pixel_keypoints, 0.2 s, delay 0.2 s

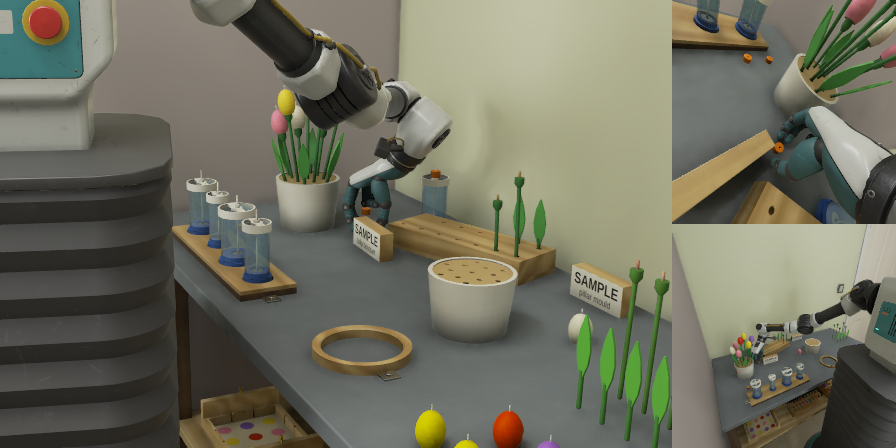R 57 3 1745, -2 96 29, -79 -19 58, 31, tips 15 24 125, 24 70 125, 6 70 125, -10 40 66, -21 40 60. Base. Camera 523, 1 -96 -29

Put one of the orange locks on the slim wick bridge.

R532410501541511502520503500t500500500i500500499m500500499r499500500l500500500 B500500500
